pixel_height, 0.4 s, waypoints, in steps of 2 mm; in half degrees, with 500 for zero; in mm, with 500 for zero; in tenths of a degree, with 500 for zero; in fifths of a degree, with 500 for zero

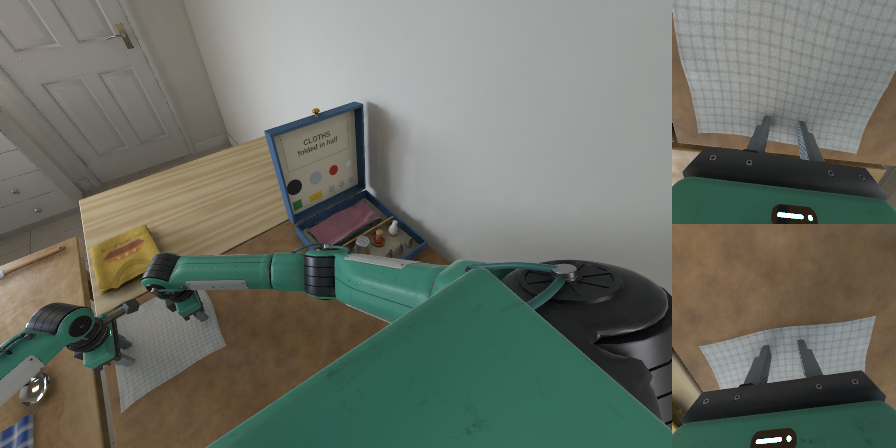R -385 722 303, 0 100 0, 58 0 -82, 39. L -538 725 191, 1 100 0, 57 0 -82, 38. Base. Head -31 49. Camera 1518, 0 75 66, 100 0 0

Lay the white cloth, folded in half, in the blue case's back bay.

R201310395 L127352395500500500501 B500500500
